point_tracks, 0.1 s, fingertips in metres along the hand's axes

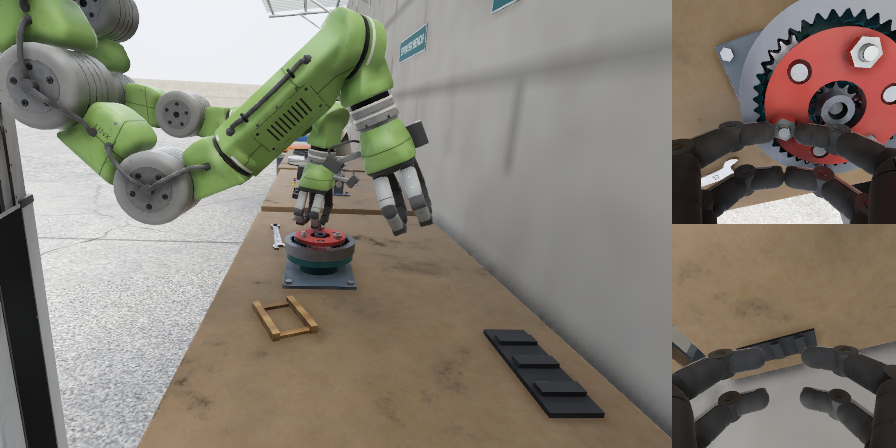R 113 2 582, 38 89 24, 19 -33 93, 25, tips 18 -21 131, 18 21 130, -18 20 131, -18 -20 131. L -56 7 953, -15 95 28, -26 24 -93, 13, tips 19 14 130, 18 -15 131, -18 -7 128, -18 8 128. Base. Camera 346, 5 -96 -26
0: (385.3, 144.2, 0.554)
1: (415.3, 230.0, 0.562)
2: (415.5, 219.3, 0.603)
3 thumb: (0.018, -0.021, 0.131)
4 index: (0.018, 0.021, 0.130)
5 middle: (-0.018, 0.020, 0.131)
6 ring: (-0.018, -0.020, 0.131)
10: (317.7, 174.9, 0.919)
11: (308.3, 227.9, 0.937)
12: (312.9, 224.4, 0.968)
13 thumb: (0.019, 0.014, 0.130)
14 index: (0.018, -0.015, 0.131)
15 middle: (-0.018, -0.007, 0.128)
16 ring: (-0.018, 0.008, 0.128)
base: (0.000, 0.000, 0.000)

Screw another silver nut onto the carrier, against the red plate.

0: (385.5, 144.3, 0.554)
1: (415.5, 230.2, 0.561)
2: (415.8, 219.5, 0.603)
6 ring: (-0.018, -0.020, 0.130)
10: (317.7, 175.0, 0.919)
11: (307.6, 228.1, 0.937)
12: (313.7, 224.3, 0.971)
13 thumb: (0.019, 0.017, 0.130)
14 index: (0.018, -0.017, 0.131)
15 middle: (-0.018, -0.009, 0.128)
16 ring: (-0.018, 0.010, 0.128)
